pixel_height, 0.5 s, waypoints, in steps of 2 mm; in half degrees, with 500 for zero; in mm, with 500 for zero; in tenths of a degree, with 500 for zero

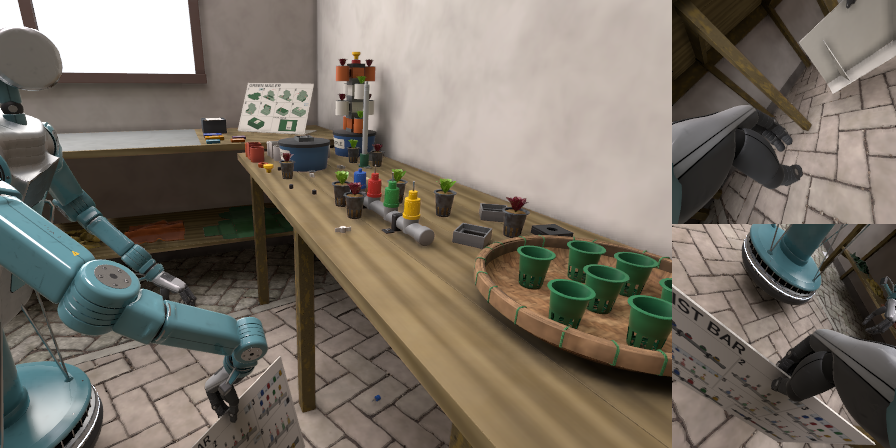R -229 702 681, 19 98 -11, -85 22 48, 0, tips 15 39 124, 23 51 125, 6 52 125. L -509 723 1141, 17 99 -3, -98 17 12, 33, tips 15 -23 124, 24 -71 126, 6 -71 126. Base. Camera 1078, 0 34 94, 100 -1 0

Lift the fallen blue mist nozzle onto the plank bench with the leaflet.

R232407185501543502500t502524489i497489495m499489494 L180309177500500500501t500500500 B500500500
